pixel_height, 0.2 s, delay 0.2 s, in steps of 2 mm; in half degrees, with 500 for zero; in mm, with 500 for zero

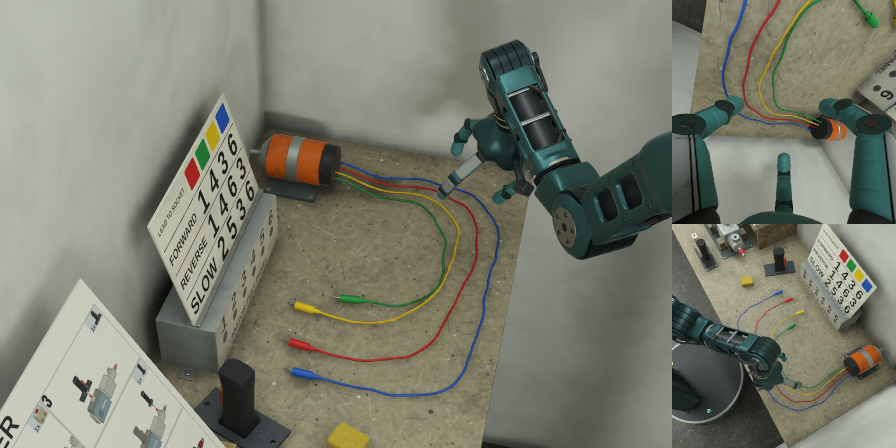R 218 1107 1280, -40 89 23, -87 -44 20, 96, tips 0 -61 153, 47 27 153, -47 27 153. Camera 2063, 1 69 73, 100 -1 0

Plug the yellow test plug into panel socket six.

R432187480500517530470t500513500i484491500m516491500
